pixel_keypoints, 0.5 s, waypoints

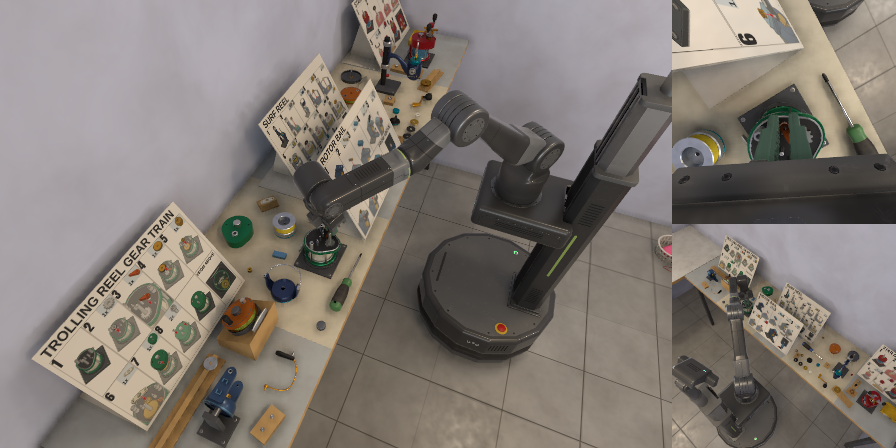R -13 12 1178, 18 49 85, 66 59 -47, 10. Base. Camera 1822, 0 -64 -77

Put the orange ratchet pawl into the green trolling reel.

R487473507493504504497511508 B500500500
